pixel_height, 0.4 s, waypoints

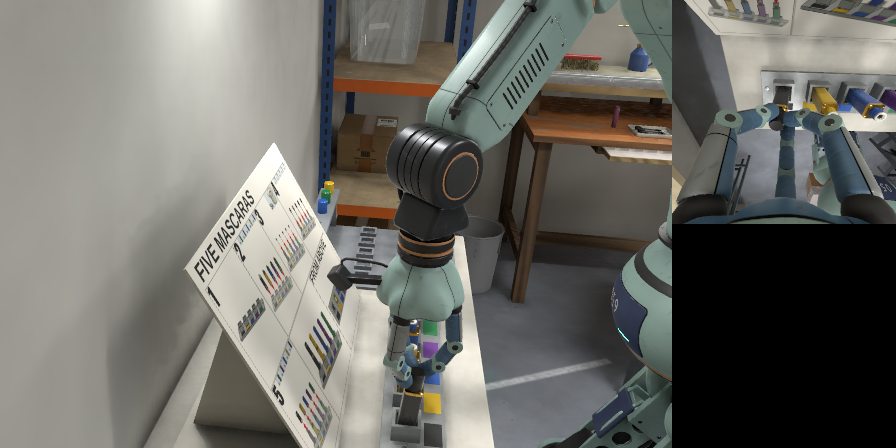R 107 463 630, 0 100 0, 57 0 82, 7, tips 0 -15 146, 2 6 142, -8 10 145. Base. Camera 559, 2 41 91, 100 -4 0

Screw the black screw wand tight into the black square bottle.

R411370096500499500503t500496500i502501500m497501500 B500500500
